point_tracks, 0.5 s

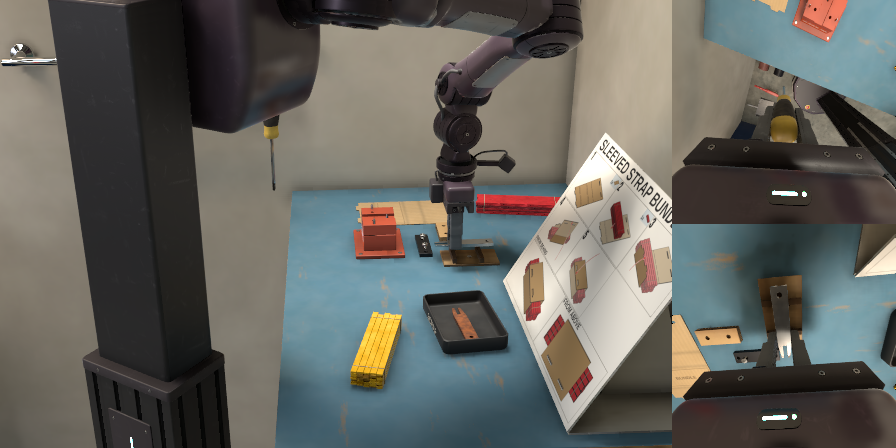R 212 27 1596, 3 91 41, 3 41 -91, 19. L -119 -211 1592, 2 92 40, 30 37 -88, 29. Base. Camera 707, -2 -92 -40
0: (455.2, 175.4, 1.547)
1: (451.9, 233.5, 1.614)
2: (455.1, 242.7, 1.578)
10: (265.0, 38.1, 1.545)
11: (271.8, 108.8, 1.571)
12: (265.5, 101.8, 1.614)
base: (0.000, 0.000, 0.000)

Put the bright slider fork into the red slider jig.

0: (429.7, 133.6, 1.534)
1: (428.1, 196.0, 1.592)
2: (429.4, 200.3, 1.573)
10: (265.0, 37.9, 1.544)
11: (270.0, 106.5, 1.582)
12: (267.4, 103.6, 1.600)
